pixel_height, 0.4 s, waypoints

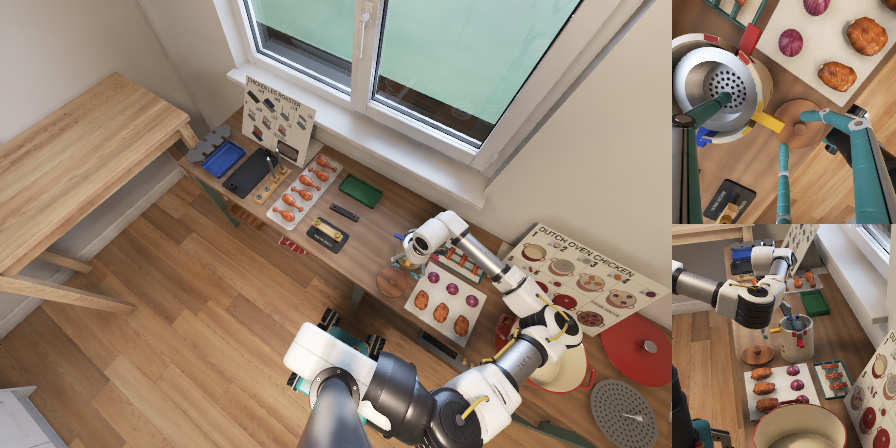R 269 1022 305, 0 100 -1, -52 -1 -85, 92, tips 0 -90 200, 29 17 199, -29 17 199. Camera 1144, 0 90 43, 100 0 0

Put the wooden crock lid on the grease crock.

R408262164500498500487t500519500i499499500m501500500
